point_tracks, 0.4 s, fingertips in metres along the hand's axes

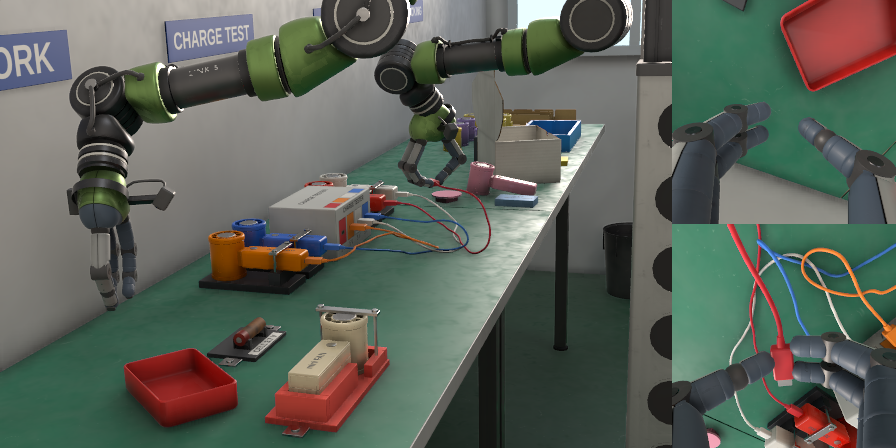R 178 -70 1699, 2 96 26, -90 13 -41, 12, tips 0 -16 128, 12 13 130, -12 13 130. L -275 84 1141, 6 97 24, -1 25 -97, 24, tips 0 21 146, 12 -20 146, -12 -21 147. Base. Camera 1263, -5 -97 -24
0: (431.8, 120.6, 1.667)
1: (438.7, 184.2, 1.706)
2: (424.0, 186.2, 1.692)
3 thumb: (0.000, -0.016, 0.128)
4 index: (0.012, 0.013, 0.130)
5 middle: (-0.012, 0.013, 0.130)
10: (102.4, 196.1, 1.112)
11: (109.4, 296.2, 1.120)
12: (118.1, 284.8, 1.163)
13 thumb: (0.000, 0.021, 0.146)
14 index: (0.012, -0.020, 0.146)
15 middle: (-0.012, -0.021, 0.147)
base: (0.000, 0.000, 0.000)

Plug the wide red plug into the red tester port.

0: (391.9, 138.4, 1.600)
1: (394.3, 204.6, 1.637)
2: (387.1, 206.4, 1.623)
3 thumb: (0.000, -0.008, 0.125)
4 index: (0.012, 0.006, 0.126)
5 middle: (-0.012, 0.006, 0.126)
10: (102.4, 196.1, 1.112)
11: (109.5, 296.1, 1.120)
12: (118.1, 284.7, 1.163)
14 index: (0.012, -0.019, 0.147)
15 middle: (-0.012, -0.020, 0.147)
